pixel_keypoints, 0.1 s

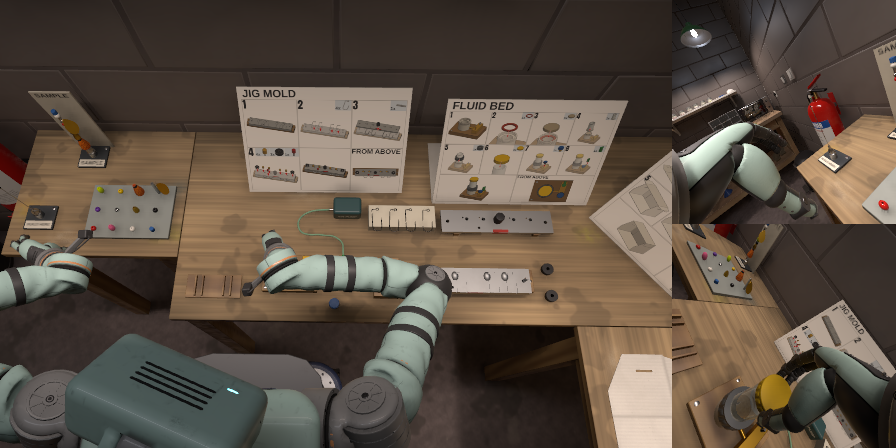R -137 70 1084, 4 36 93, -30 -88 36, 41, tips 13 9 105, 20 62 105, 5 63 105. L -651 48 1064, -26 -6 96, 93 27 26, 72, tips 13 3 105, 19 -82 106, 5 -82 105. Base. Camera 1187, 0 -38 -93

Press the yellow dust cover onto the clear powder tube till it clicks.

R431519503442559505437531501t502530493i498485496m500484495 L192540500t500500500i500500500m500500500 B500500500
